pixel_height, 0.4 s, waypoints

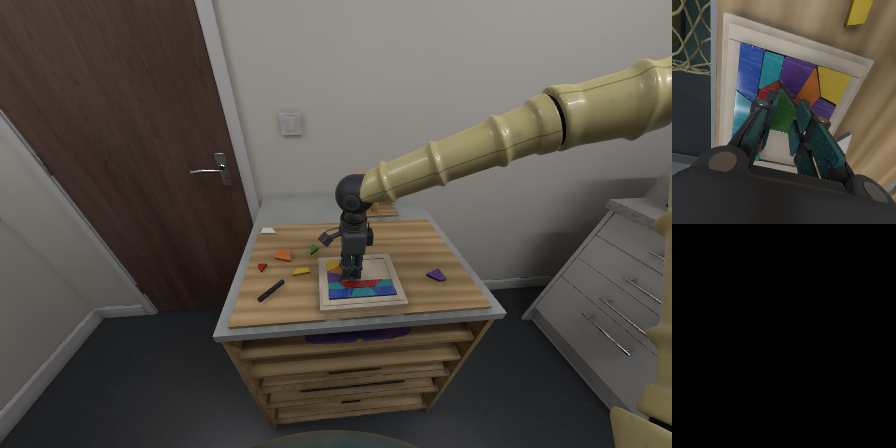R 41 458 434, 0 100 0, -6 0 100, 24. Base. Camera 531, 0 58 82, 100 0 0

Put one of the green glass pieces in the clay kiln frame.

R350269067500497499490 B500500500
